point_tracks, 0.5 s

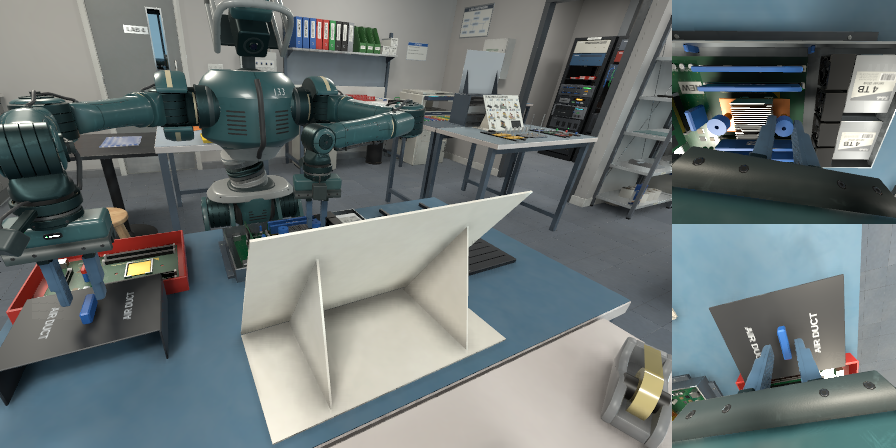R -371 100 466, -5 89 44, -90 15 -41, 30. L -51 -5 810, -5 89 44, 98 -5 21, 22. Base. Camera 419, 5 -89 -44
0: (53.5, 217.7, 0.413)
1: (102.2, 287.6, 0.476)
2: (60.1, 295.9, 0.456)
10: (316.2, 175.6, 0.757)
11: (323.3, 220.5, 0.815)
12: (306.8, 221.4, 0.806)
base: (0.000, 0.000, 0.000)

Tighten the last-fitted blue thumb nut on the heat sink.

0: (53.6, 217.5, 0.413)
1: (102.3, 287.5, 0.476)
2: (60.2, 295.8, 0.456)
10: (316.1, 175.6, 0.757)
11: (320.8, 223.2, 0.800)
12: (309.5, 218.7, 0.820)
